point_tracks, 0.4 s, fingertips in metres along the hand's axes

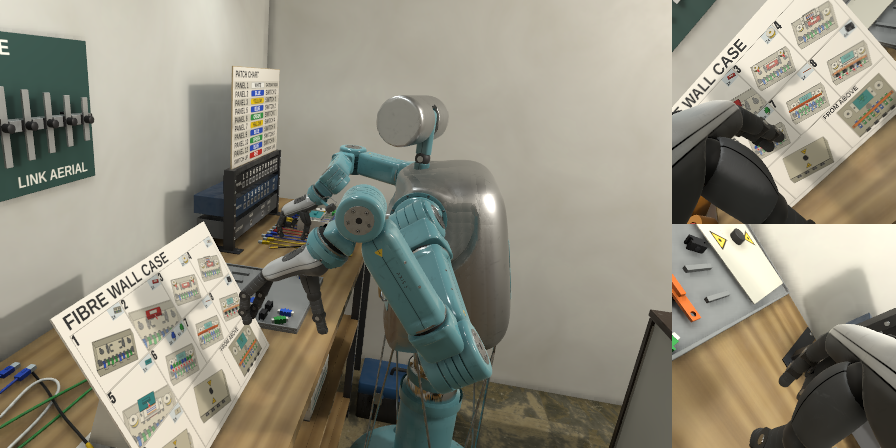R -131 33 1435, -12 86 49, -99 -14 -1, 31, tips 15 15 124, 15 79 125, 6 43 74. L -79 151 745, -8 95 30, 97 14 -18, 96, tips 15 12 123, 21 -106 124, 4 -106 125. Base. Camera 574, 8 -95 -30
0: (294.6, 198.7, 1.376)
1: (299.8, 235.1, 1.435)
2: (283.1, 232.8, 1.435)
3 thumb: (0.015, 0.015, 0.124)
4 index: (0.015, 0.079, 0.125)
5 middle: (0.006, 0.043, 0.074)
10: (288.7, 247.6, 0.709)
11: (320.6, 325.8, 0.735)
12: (250.0, 312.6, 0.756)
13 thumb: (0.015, 0.012, 0.123)
14 index: (0.021, -0.106, 0.124)
15 middle: (0.004, -0.106, 0.125)
base: (0.000, 0.000, 0.000)

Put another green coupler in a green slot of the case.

0: (287.8, 215.2, 1.292)
1: (293.3, 252.2, 1.356)
2: (275.4, 249.7, 1.354)
10: (288.7, 247.9, 0.709)
11: (320.5, 326.2, 0.735)
12: (250.0, 312.9, 0.756)
